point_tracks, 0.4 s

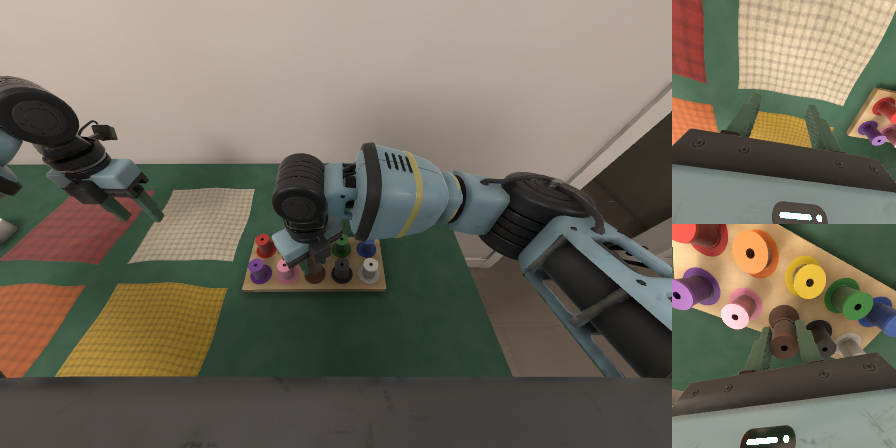R -47 81 464, -1 61 79, 80 -47 37, 30. L -400 -19 457, -1 62 79, 100 3 -1, 59. Base. Head 0 52. Camera 479, 0 -62 -79
0: (306.7, 227.2, 0.369)
1: (301.7, 268.5, 0.455)
2: (322.1, 255.6, 0.473)
10: (88.2, 165.6, 0.362)
11: (158.0, 214.3, 0.456)
12: (119.8, 213.3, 0.457)
base: (0.000, 0.000, 0.000)
head: (0.001, 0.906)

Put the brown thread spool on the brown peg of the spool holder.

0: (307.7, 233.1, 0.382)
1: (303.5, 271.6, 0.469)
2: (321.7, 259.9, 0.486)
10: (88.2, 165.6, 0.362)
11: (158.1, 214.3, 0.456)
12: (119.8, 213.3, 0.457)
